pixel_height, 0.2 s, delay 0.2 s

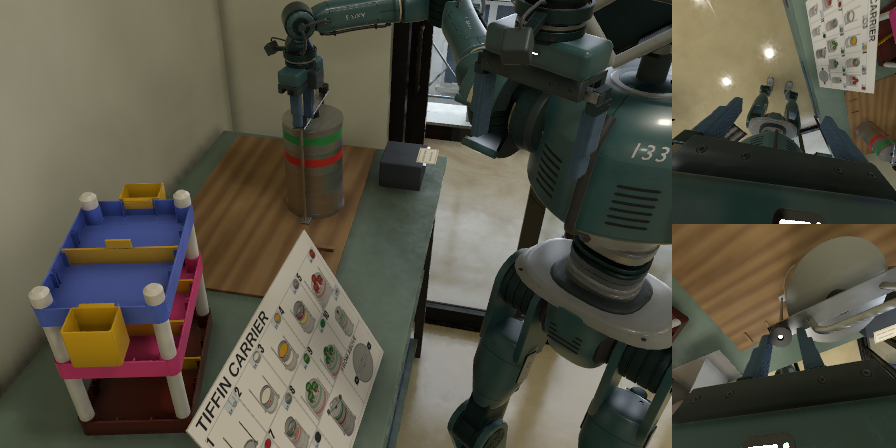R -76 623 1230, 1 100 1, 47 -1 88, 36. L 199 329 583, 0 100 0, -67 0 74, 110. Base. Camera 916, 0 60 80, 100 1 0

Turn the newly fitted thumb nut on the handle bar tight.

R302116293501591501485 L526143586 B500500500
